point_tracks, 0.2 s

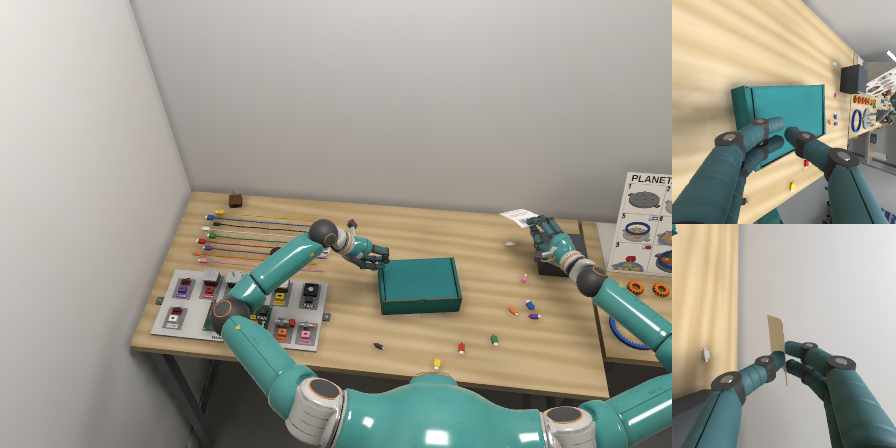R 529 3 1535, -34 -58 75, 1 -79 -61, 0, tips 0 -6 145, 12 7 146, -12 8 146. L 126 101 1563, 67 33 67, 74 -35 -57, 0, tips 0 9 145, 12 -7 147, -12 -7 147. Base. Camera 1406, -3 -65 -76
0: (561.2, 251.5, 1.445)
1: (532.1, 227.0, 1.541)
2: (533.8, 221.1, 1.529)
3: (0.000, -0.006, 0.145)
4: (0.012, 0.007, 0.146)
5: (-0.012, 0.008, 0.146)
10: (352.6, 246.8, 1.483)
11: (384.0, 259.1, 1.557)
12: (378.2, 261.3, 1.569)
13: (0.000, 0.009, 0.145)
14: (0.012, -0.007, 0.147)
15: (-0.012, -0.007, 0.147)
base: (0.000, 0.000, 0.000)

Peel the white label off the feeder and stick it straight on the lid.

0: (548.9, 244.7, 1.457)
1: (514.6, 221.5, 1.543)
2: (516.0, 215.8, 1.530)
3: (0.000, -0.001, 0.142)
4: (0.012, 0.002, 0.143)
5: (-0.012, 0.002, 0.144)
10: (352.9, 246.4, 1.484)
11: (384.3, 258.9, 1.558)
12: (378.5, 261.2, 1.569)
13: (0.000, 0.006, 0.144)
14: (0.012, -0.004, 0.146)
15: (-0.012, -0.004, 0.146)
